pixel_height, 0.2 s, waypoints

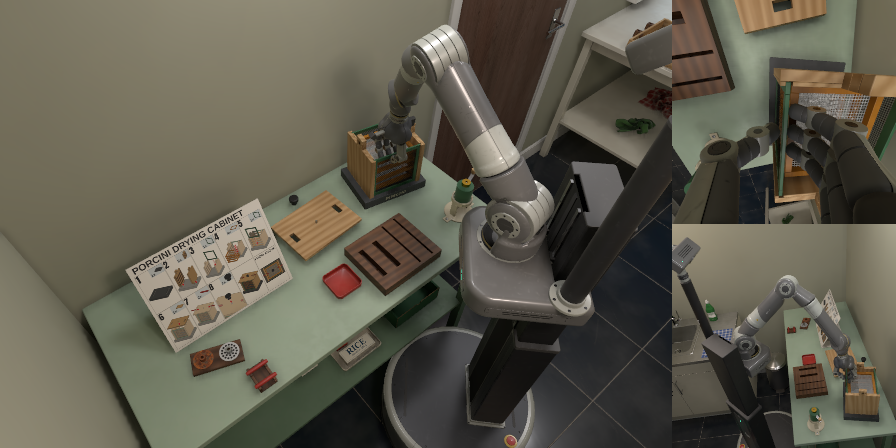R 173 1144 1245, -5 99 11, -44 -12 89, 9, tips 0 -18 175, 30 14 177, 0 14 177, -30 14 177. Base. Camera 1357, -1 77 64, 100 1 0

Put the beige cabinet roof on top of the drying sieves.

R391150229499501500512t500495501i500506501m500508501r500506501 B500500500
